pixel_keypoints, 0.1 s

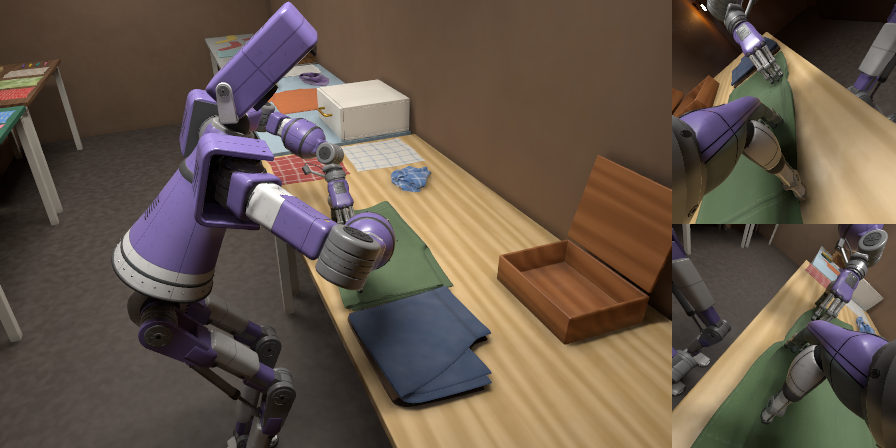R 43 137 1388, 5 87 49, -29 -46 84, 96, tips 15 -12 123, 21 105 125, 4 106 125, -13 106 122. L 10 5 1626, 6 87 49, -30 -45 84, 96, tips 15 12 123, 21 -106 124, 4 -106 125, -13 -107 122. Base. Camera 820, -5 -87 -49

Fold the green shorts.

R507519497516595497503560497t500499500i500503499m500500500 L495450498492490498503515498t500500501i500500500m500500500
